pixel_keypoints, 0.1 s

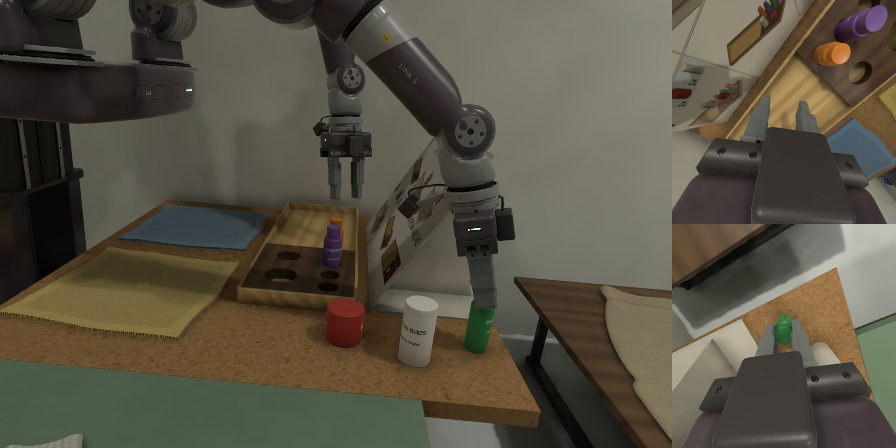R 204 96 617, 20 95 22, -31 28 -91, 23. L 21 -65 934, 1 99 17, -89 8 -45, 39. Base. Camera 1134, 8 -95 -31

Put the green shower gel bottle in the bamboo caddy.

R637471497648589493648606501 L511361533503448526524445533 B500500500
